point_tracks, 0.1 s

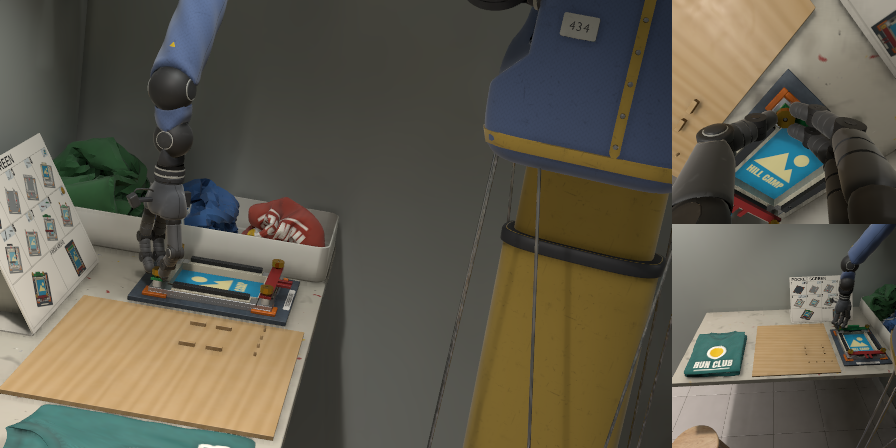R -352 83 2134, -14 95 28, -56 -31 77, 13, tips 0 -20 176, 15 16 177, -15 16 177. Camera 803, 15 -95 -28
0: (165.0, 207.3, 2.101)
1: (162.7, 267.3, 2.122)
2: (155.4, 261.6, 2.147)
3: (0.000, -0.020, 0.176)
4: (0.015, 0.016, 0.177)
5: (-0.015, 0.016, 0.177)

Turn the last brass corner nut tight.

0: (164.3, 207.1, 2.100)
1: (158.4, 266.0, 2.124)
2: (158.3, 262.6, 2.143)
3: (0.000, -0.001, 0.168)
4: (0.015, 0.001, 0.171)
5: (-0.015, 0.002, 0.172)
